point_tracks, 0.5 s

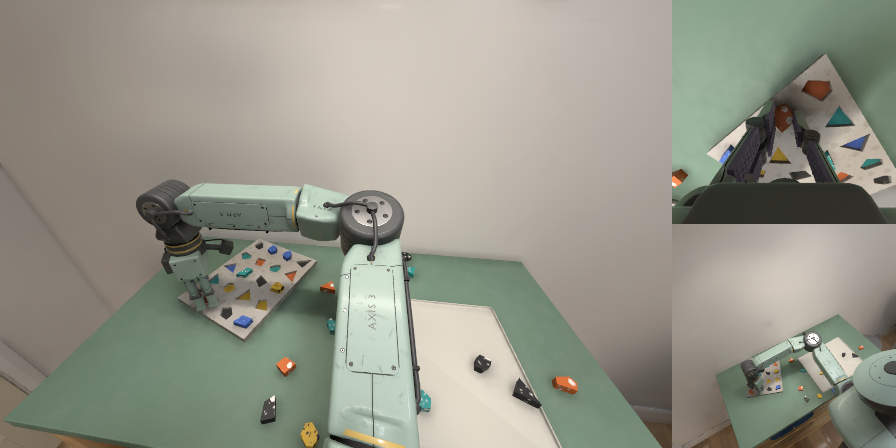R -301 169 574, 0 84 54, -36 -51 79, 22. Base. Camera 491, 0 -84 -54
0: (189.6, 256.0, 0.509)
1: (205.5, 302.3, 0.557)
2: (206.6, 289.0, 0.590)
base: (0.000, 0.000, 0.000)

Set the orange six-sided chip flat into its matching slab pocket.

0: (190.5, 257.3, 0.511)
1: (206.3, 302.2, 0.562)
2: (207.2, 291.0, 0.590)
